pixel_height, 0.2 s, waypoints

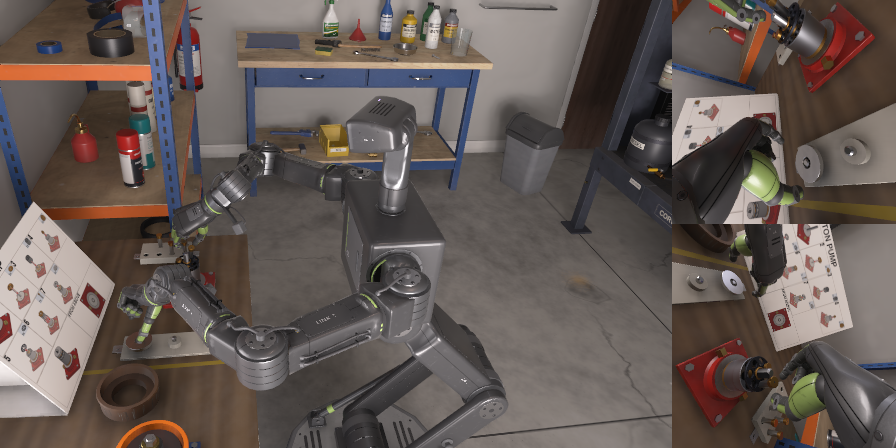R -334 847 1185, -22 90 37, -87 -1 -49, 12, tips 15 27 124, 15 66 126, 6 44 74, -10 40 66, -21 39 60. L -407 923 955, -38 90 -22, 49 -1 -87, 47, tips 15 -5 124, 15 -89 126, 6 -44 74, -10 -40 66, -21 -39 60. Base. Camera 992, 3 54 84, 100 -6 0

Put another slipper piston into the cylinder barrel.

R189238158494500496501t500500500i500500500m500500500r500500500l500500500 L136325068500500500501t500500500i500500500m500500499r499500500l500500500
